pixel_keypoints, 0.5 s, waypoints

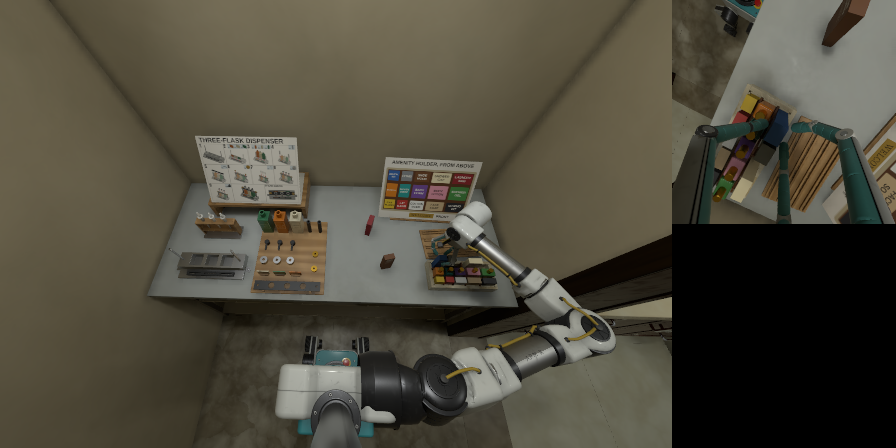R 432 129 1042, 1 52 85, 4 -85 52, 36, tips 0 -34 200, 17 9 200, -17 9 200. Base. Camera 1100, -1 -50 -87

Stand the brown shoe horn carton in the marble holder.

R607513446598548448595524455t500500500i500500500m500500500 B500500500
